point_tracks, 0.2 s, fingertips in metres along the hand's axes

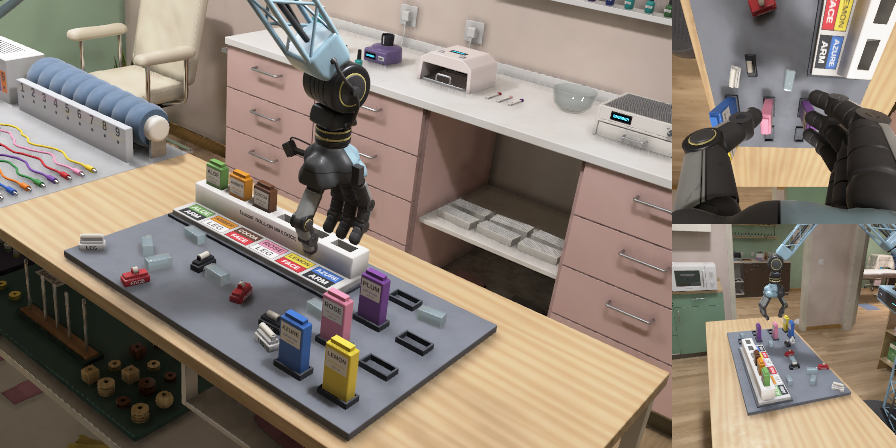R -16 19 1424, -6 88 47, 65 -33 69, 59, tips 0 -42 175, 30 40 178, 0 40 178, -30 41 178. Camera 1692, 8 -89 -44
0: (329.8, 171.6, 1.367)
1: (310.8, 241.7, 1.397)
2: (340.3, 226.5, 1.451)
3 thumb: (0.000, -0.042, 0.175)
4 index: (0.030, 0.040, 0.178)
5 middle: (0.000, 0.040, 0.178)
6 ring: (-0.030, 0.041, 0.178)

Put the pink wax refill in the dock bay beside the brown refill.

0: (340.0, 190.7, 1.333)
1: (320.4, 262.3, 1.361)
2: (351.0, 246.2, 1.416)
4 index: (0.030, 0.041, 0.178)
5 middle: (0.000, 0.041, 0.178)
